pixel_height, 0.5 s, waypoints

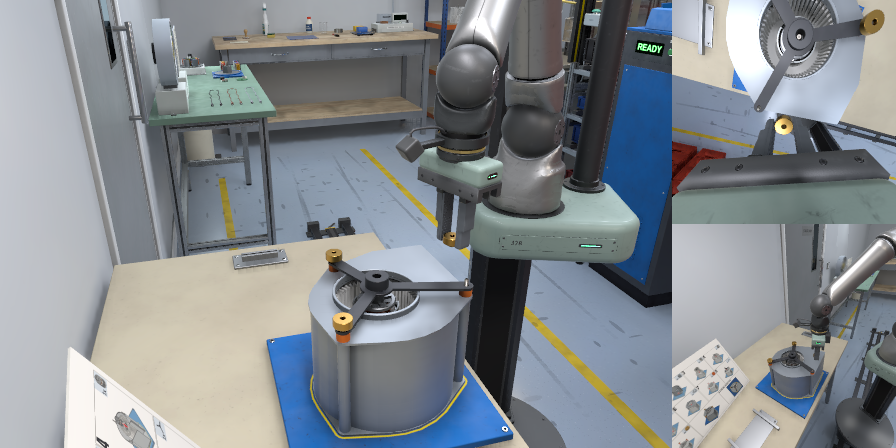R 161 346 700, -1 100 1, -58 -1 81, 25. Base. Camera 586, -1 42 91, 100 2 0

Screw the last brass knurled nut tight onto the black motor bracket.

R469246243500478499475 B500500500
